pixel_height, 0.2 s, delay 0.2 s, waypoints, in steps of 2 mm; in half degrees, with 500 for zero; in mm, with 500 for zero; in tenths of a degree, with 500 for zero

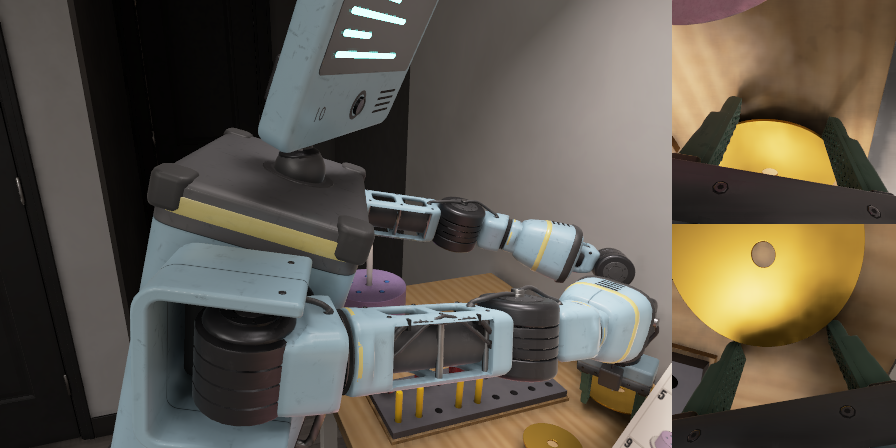R 492 592 687, 11 99 10, 73 -1 -69, 70. L 542 593 805, 0 99 -15, 100 -1 -4, 70. Base. Camera 1478, 0 33 95, 100 1 0

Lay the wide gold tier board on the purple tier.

R608401445502497499499 L602364445499502500499 B500499500
